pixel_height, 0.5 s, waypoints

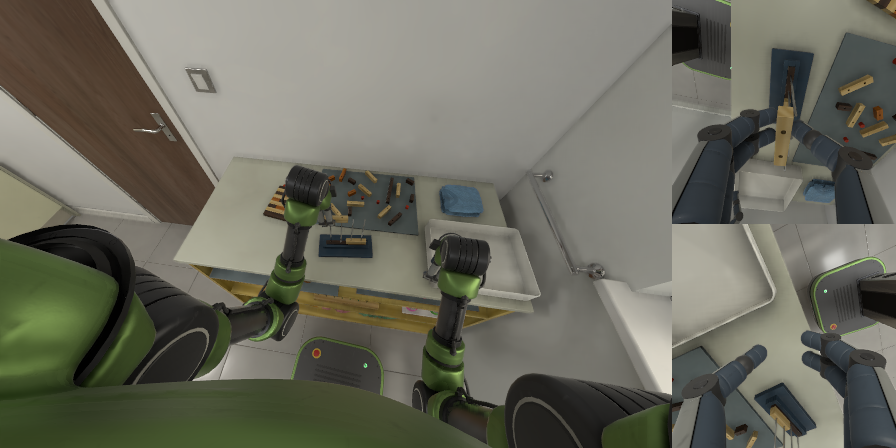R 294 645 261, 0 100 0, -46 0 -89, 34, tips 0 -26 146, 12 25 147, -12 25 147. L -22 575 399, 17 98 1, 1 -1 100, 12, tips 0 15 145, 12 -14 147, -12 -14 147. Base. Camera 801, 0 84 54, 100 0 0

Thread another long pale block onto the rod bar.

R432266155500500500501t500500500i500500500m500500500 L328216223499502499488t500496499i500503499m500503499
